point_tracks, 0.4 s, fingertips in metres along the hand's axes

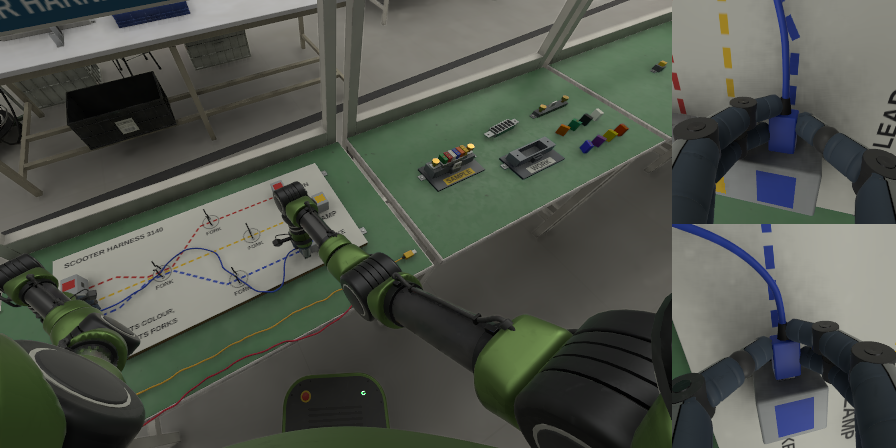R -120 73 953, -15 37 92, -47 -84 26, 11, tips 0 -15 144, 12 10 146, -12 17 146. L -710 259 834, -10 38 92, 42 86 -31, 11, tips 0 15 144, 12 -10 147, -12 -15 147. Base. Camera 901, 0 -54 -84
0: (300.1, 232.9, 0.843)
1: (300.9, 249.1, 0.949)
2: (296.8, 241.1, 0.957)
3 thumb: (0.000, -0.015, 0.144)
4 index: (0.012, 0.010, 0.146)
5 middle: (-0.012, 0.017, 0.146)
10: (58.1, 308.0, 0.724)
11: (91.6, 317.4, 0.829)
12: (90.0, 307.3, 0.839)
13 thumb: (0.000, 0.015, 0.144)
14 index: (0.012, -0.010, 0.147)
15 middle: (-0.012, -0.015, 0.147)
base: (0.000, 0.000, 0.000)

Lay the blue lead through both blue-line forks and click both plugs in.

0: (299.9, 232.7, 0.844)
1: (300.3, 247.3, 0.952)
2: (297.7, 242.1, 0.957)
3 thumb: (0.000, 0.004, 0.135)
4 index: (0.012, -0.006, 0.139)
5 middle: (-0.012, 0.001, 0.140)
10: (59.0, 307.6, 0.724)
11: (91.7, 315.3, 0.832)
12: (90.5, 308.8, 0.838)
13 thumb: (0.000, -0.004, 0.135)
14 index: (0.012, 0.009, 0.138)
15 middle: (-0.012, 0.002, 0.140)
